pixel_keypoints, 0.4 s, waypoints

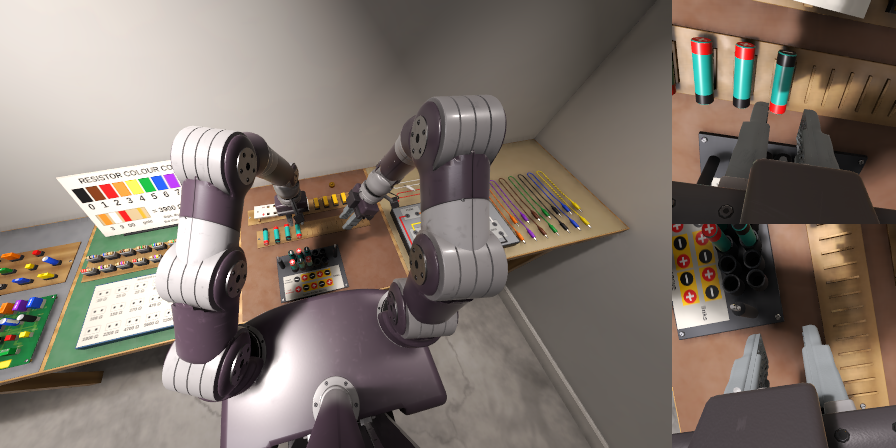R 33 -10 709, -46 56 69, -23 -82 52, 30. L -138 -12 777, 0 53 85, 98 -18 12, 25. Base. Camera 742, 0 -52 -85

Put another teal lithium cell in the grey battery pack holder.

R531458501511504500507484500 L454465547466494542453497542 B500500500
